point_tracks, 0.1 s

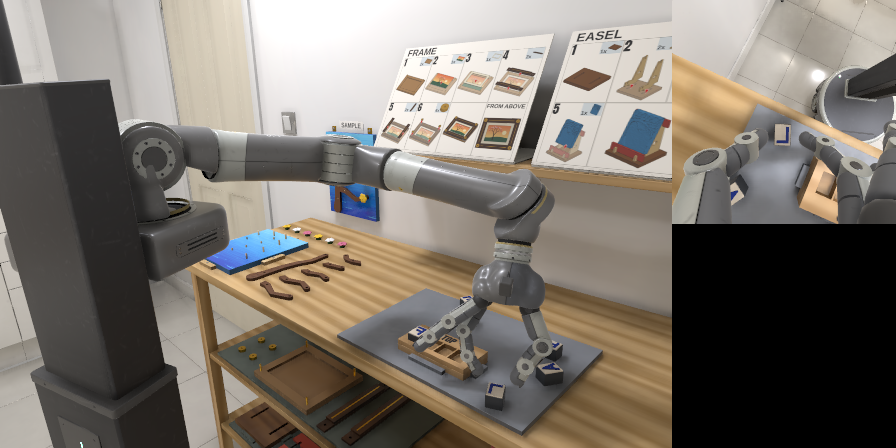R 265 235 796, -15 99 -2, -90 -12 43, 41, tips 0 -34 176, 30 124 157, 0 31 178, -30 124 157. Camera 555, -6 -95 -30
0: (506.2, 293.4, 0.799)
1: (515.7, 370.4, 0.783)
2: (477.2, 361.2, 0.809)
3: (0.000, -0.034, 0.176)
4: (0.030, 0.124, 0.157)
5: (0.000, 0.031, 0.178)
6: (-0.030, 0.124, 0.157)

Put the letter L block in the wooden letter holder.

0: (505.7, 294.0, 0.801)
1: (515.7, 370.8, 0.784)
2: (477.3, 361.9, 0.811)
